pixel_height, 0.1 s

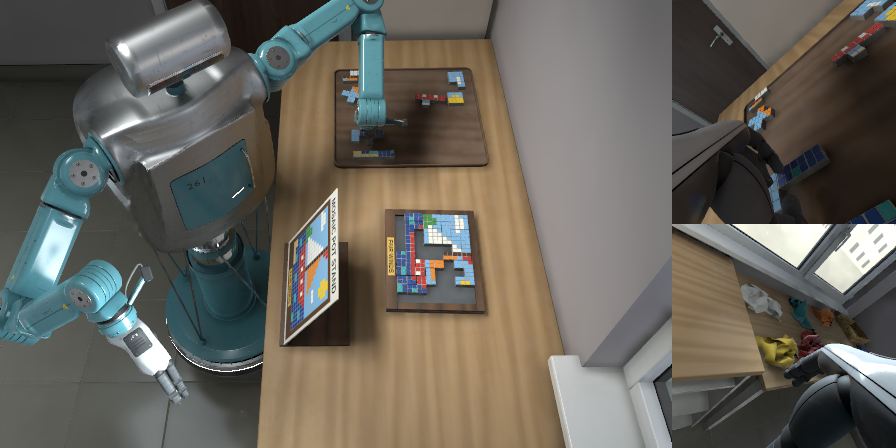R -332 1069 428, 0 100 0, 65 0 -76, 96, tips 15 -12 123, 21 106 124, 4 106 125. L 67 1268 1200, 0 100 0, 16 0 -99, 16, tips 17 -25 106, 17 -69 108, 6 -43 74. Base. Camera 1299, -1 82 58, 100 2 0

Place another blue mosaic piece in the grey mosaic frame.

R163371230 L365133029500506499501t501501500i500500500m500499499 B500500500
